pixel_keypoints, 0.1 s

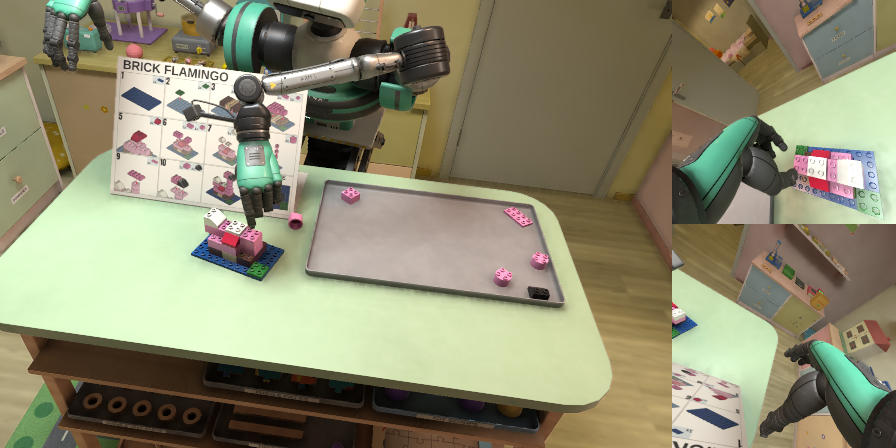R -481 -332 974, -7 77 63, -29 59 -75, 96, tips 15 -12 123, 21 106 124, 4 106 125, -13 107 122, -28 104 102. L -159 -17 929, -6 77 64, -21 -63 75, 18, tips 15 -24 124, 15 -70 125, 6 -44 74, -10 -40 66, -21 -39 59. Base. Camera 1499, 7 -77 -63

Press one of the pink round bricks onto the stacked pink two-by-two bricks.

R239150500274232500234261500t500500500 L411403500414475502415496498t500500500i500500500m500500500r500499500l501501500 B500500500
